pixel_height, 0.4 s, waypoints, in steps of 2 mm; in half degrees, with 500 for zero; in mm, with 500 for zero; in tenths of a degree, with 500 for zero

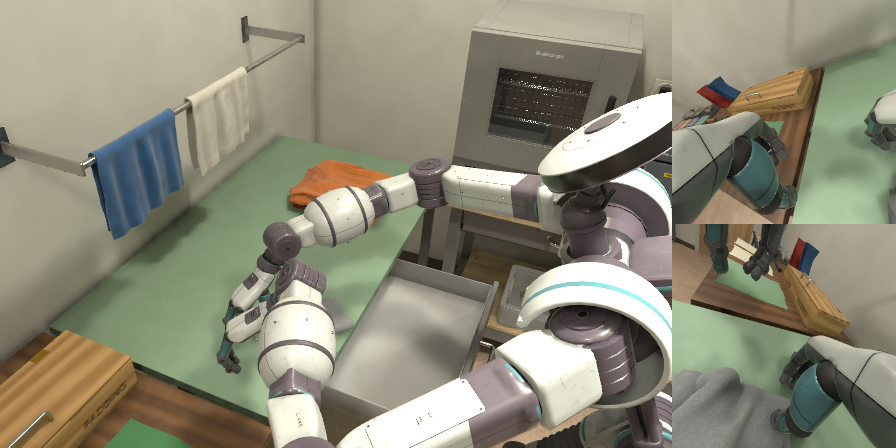R -207 1104 1103, 2 100 1, -82 2 -57, 45, tips 21 25 153, 30 91 154, 6 91 154. L -182 1000 894, -1 100 0, 97 1 26, 45, tips 21 -26 153, 30 -91 155, 6 -90 155. Base. Camera 1938, 1 57 82, 100 -1 0

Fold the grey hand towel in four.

R252328411500498500499t500500500i500501500m500501500 L249357469499500500501t500500500i500500500 B500500500
